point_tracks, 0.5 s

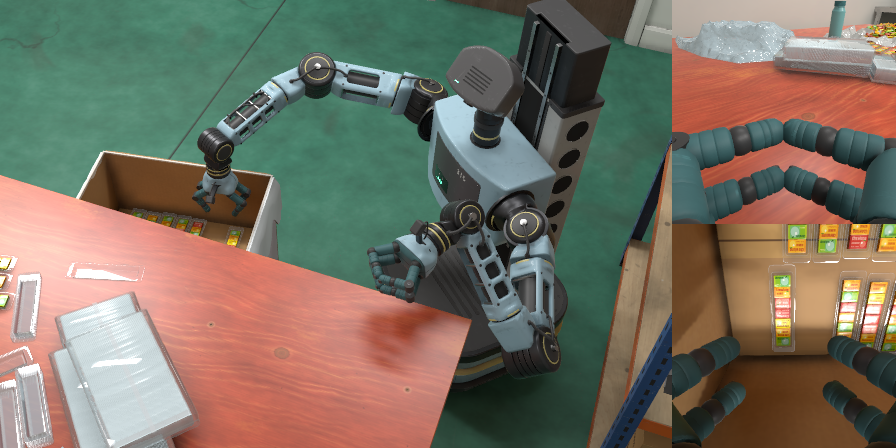R -291 -42 2183, -2 66 75, -98 -15 11, 56, tips 19 -36 119, 19 36 119, -19 36 119, -19 -36 118. L 70 115 1537, -77 58 -29, -63 -59 50, 0, tips 19 6 109, 19 -7 109, -19 -6 109, -19 7 108. Camera 2084, 1 -66 -75
0: (218.4, 174.1, 2.093)
1: (236.6, 209.1, 2.179)
2: (208.2, 204.7, 2.188)
3: (0.019, -0.036, 0.119)
4: (0.019, 0.036, 0.119)
5: (-0.019, 0.036, 0.119)
6: (-0.019, -0.036, 0.118)
10: (422.0, 247.8, 1.572)
11: (369.9, 283.0, 1.542)
12: (377.1, 289.9, 1.532)
13: (0.019, 0.006, 0.109)
14: (0.019, -0.007, 0.109)
15: (-0.019, -0.006, 0.109)
16: (-0.019, 0.007, 0.108)

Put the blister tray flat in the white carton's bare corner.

0: (214.7, 155.0, 2.036)
1: (233.9, 191.5, 2.122)
2: (204.8, 187.2, 2.131)
3: (0.019, -0.036, 0.118)
5: (-0.019, 0.036, 0.118)
6: (-0.019, -0.037, 0.119)
10: (422.0, 247.8, 1.572)
11: (369.7, 282.9, 1.543)
12: (377.1, 290.0, 1.532)
13: (0.019, 0.005, 0.108)
14: (0.019, -0.005, 0.107)
15: (-0.019, -0.005, 0.108)
16: (-0.019, 0.006, 0.108)
